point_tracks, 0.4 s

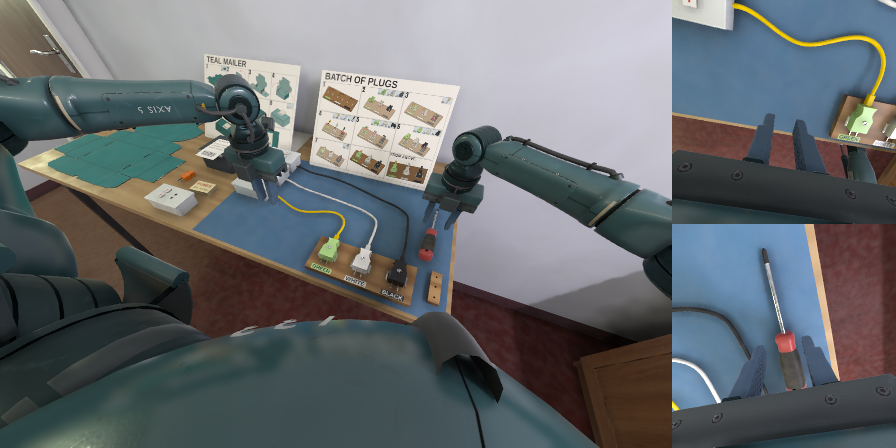R 258 -8 570, 0 65 76, 90 34 -29, 42. L -158 -63 519, 1 66 75, 91 30 -27, 23. Base. Head 23 49. Camera 480, 0 -66 -75
0: (455.5, 182.9, 0.479)
1: (423.8, 216.0, 0.579)
2: (448.9, 224.1, 0.561)
10: (251.8, 148.8, 0.428)
11: (274.6, 198.3, 0.513)
12: (259.1, 193.3, 0.525)
base: (0.000, 0.000, 0.000)
head: (0.399, 0.849)

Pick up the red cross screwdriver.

0: (450.3, 194.2, 0.496)
1: (420.4, 224.4, 0.596)
2: (444.7, 232.6, 0.578)
10: (268.8, 145.4, 0.405)
11: (296.5, 190.5, 0.505)
12: (265.0, 193.3, 0.499)
head: (0.397, 0.849)
